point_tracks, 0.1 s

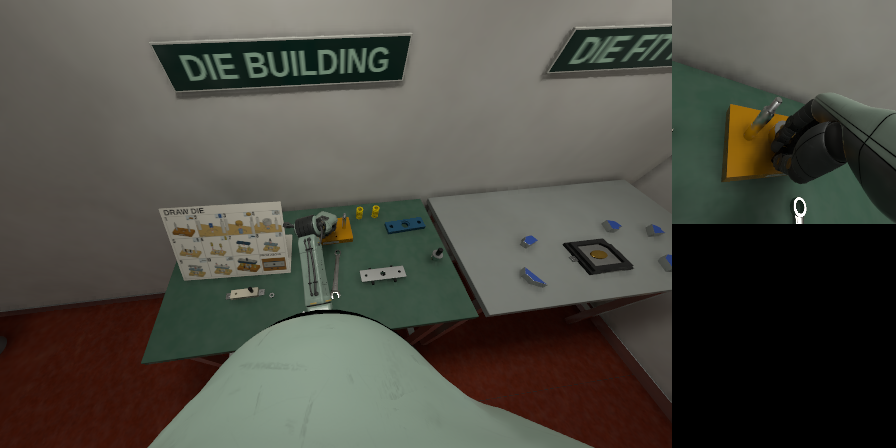R -53 43 962, 2 57 82, 40 -76 52, 0, tips 19 48 147, 32 67 150, 7 64 148, -14 51 68. Base. Head -6 52. Camera 846, 0 -61 -79
0: (320.7, 216.4, 0.863)
1: (321.7, 234.8, 0.957)
2: (323.7, 231.1, 0.967)
3: (0.019, 0.048, 0.147)
4: (0.032, 0.067, 0.150)
5: (0.007, 0.064, 0.148)
6: (-0.014, 0.051, 0.068)
base: (0.000, 0.000, 0.000)
head: (-0.101, 0.909)

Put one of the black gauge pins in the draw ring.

0: (320.7, 216.8, 0.865)
1: (321.7, 235.1, 0.959)
2: (323.7, 231.5, 0.969)
3: (0.021, 0.063, 0.141)
4: (0.029, 0.055, 0.146)
5: (0.007, 0.058, 0.145)
